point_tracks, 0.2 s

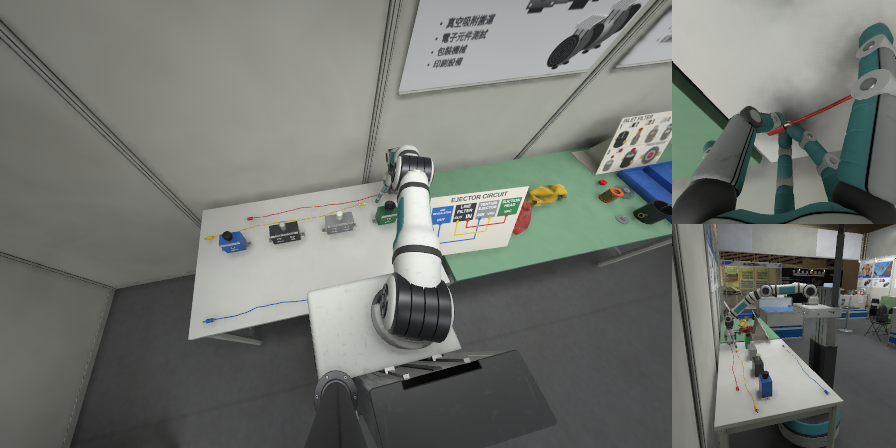R 307 -182 1213, 17 47 87, -32 -81 50, 9, tips 0 -12 145, 106 -34 135, 6 10 145, -6 12 147, -97 -31 142. Base. Camera 976, 0 -51 -86
0: (392.8, 174.8, 1.109)
1: (392.8, 191.3, 1.206)
2: (390.5, 187.4, 1.220)
3: (0.000, -0.012, 0.145)
4: (0.106, -0.034, 0.135)
5: (0.006, 0.010, 0.145)
6: (-0.006, 0.012, 0.147)
7: (-0.097, -0.031, 0.142)
base: (0.000, 0.000, 0.000)

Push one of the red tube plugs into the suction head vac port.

0: (394.4, 167.9, 1.072)
1: (394.9, 185.7, 1.167)
2: (392.2, 182.1, 1.182)
3: (0.000, 0.011, 0.128)
4: (0.100, -0.032, 0.139)
5: (-0.005, -0.007, 0.131)
6: (0.007, -0.009, 0.131)
7: (-0.099, -0.032, 0.141)
